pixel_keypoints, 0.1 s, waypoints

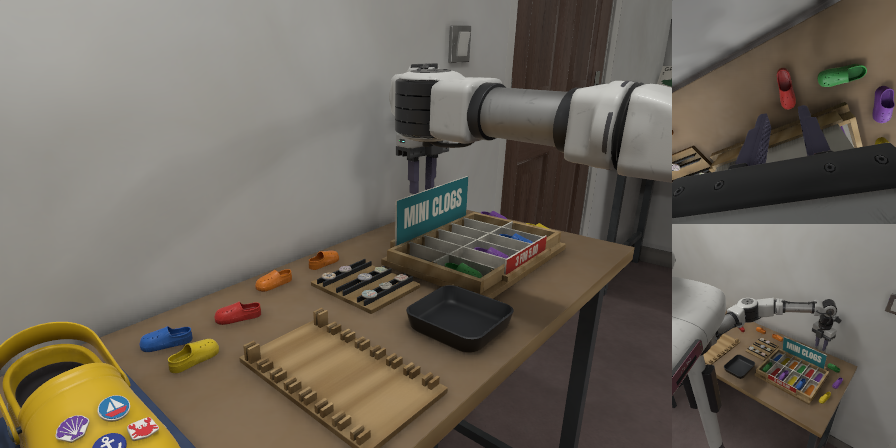R 188 -82 1062, 4 95 32, 85 -20 49, 34. Base. Camera 385, -3 -94 -33

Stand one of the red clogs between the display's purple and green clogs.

R579380527569462527588456526 B501500500
